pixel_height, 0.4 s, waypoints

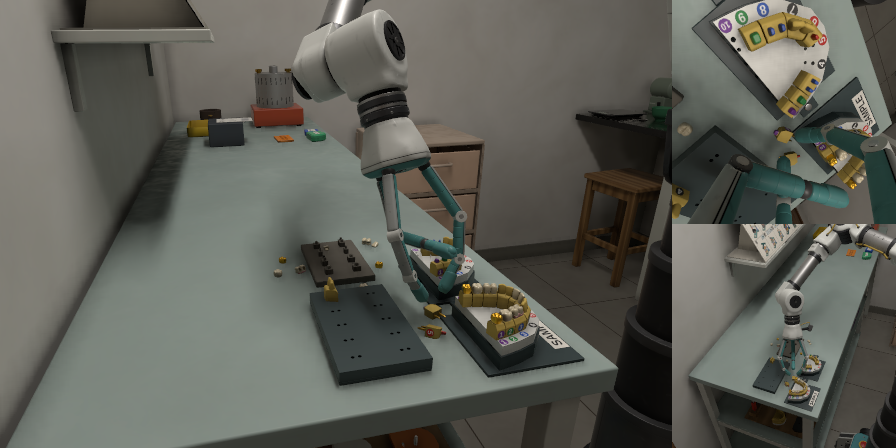R 106 277 509, 23 91 -33, 52 -40 -75, 49, tips 0 53 154, 17 10 200, -17 10 200. Base. Camera 311, 0 36 93, 100 1 0

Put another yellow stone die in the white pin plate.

R426304009500500500499t500501500i500500500m500500500 B500500500
